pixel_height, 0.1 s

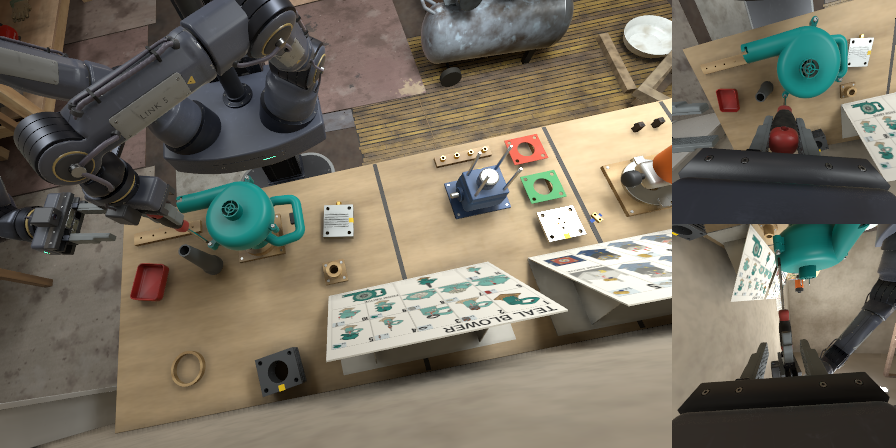R -489 552 221, 100 7 1, -1 1 100, 45. L -366 537 223, 0 100 0, 99 0 -13, 31. Base. Camera 888, -10 93 34, 99 10 0

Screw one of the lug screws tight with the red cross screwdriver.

R109222336 L166217352500441501469 B500500500
